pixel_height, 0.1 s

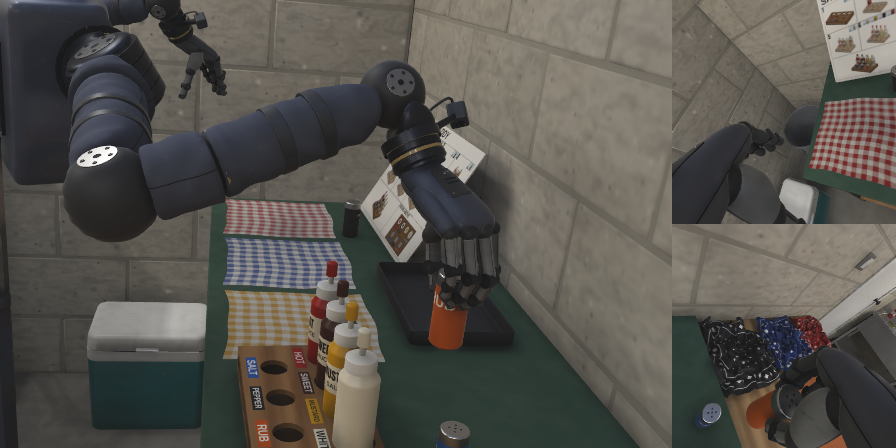R 158 321 746, 1 100 0, 70 -1 -71, 31, tips 15 23 124, 21 69 126, 4 69 125, -12 62 122, -28 65 109. L -281 303 1723, 0 100 0, -64 0 -77, 96, tips 15 12 123, 21 -106 124, 4 -106 125, -13 -107 122, -28 -104 102. Base. Camera 605, 3 33 94, 100 -9 0

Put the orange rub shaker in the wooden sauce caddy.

R411283285500510501485t502519495i499486496m500493498r500500500l500500500 L202091302500500500500 B500500500
